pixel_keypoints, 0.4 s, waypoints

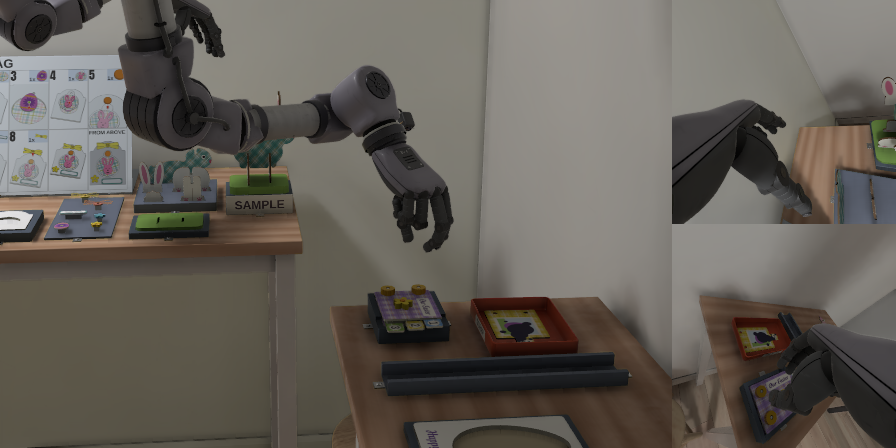R 123 20 1524, 0 95 31, 69 23 -69, 32, tips 15 23 124, 23 71 125, 5 70 125, -11 40 66, -27 38 60. L -287 -345 2127, 0 95 31, -73 21 -65, 96, tips 15 12 123, 26 -105 124, 5 -106 125, -16 -106 122, -40 -102 103. Base. Camera 609, 0 -95 -31

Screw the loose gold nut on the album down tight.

R585371494571486493595498495t500500500i500500500m500500500r500500500l500500500 L357156500 B500500500
